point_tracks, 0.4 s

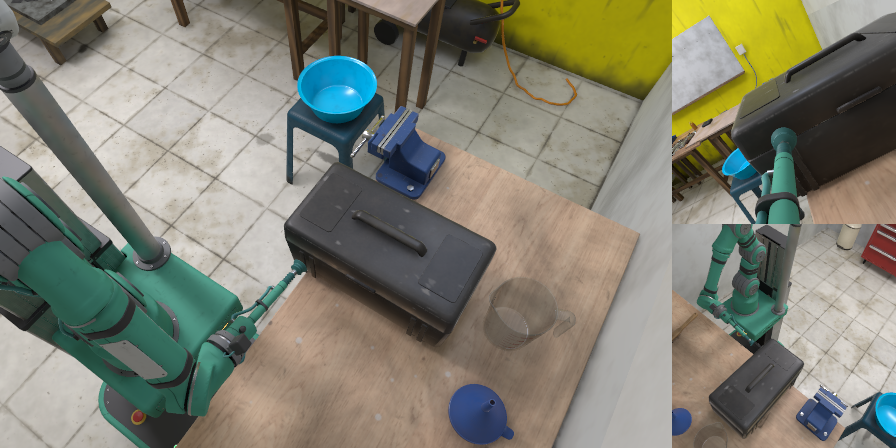R -72 84 1002, 55 -61 57, 75 66 -2, 40. Camera 1065, -2 -50 -87
0: (261.6, 306.7, 0.933)
1: (288.1, 254.9, 1.003)
2: (310.4, 274.6, 1.002)

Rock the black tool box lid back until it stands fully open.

0: (268.3, 298.2, 0.944)
1: (294.0, 247.6, 1.014)
2: (316.1, 267.1, 1.013)
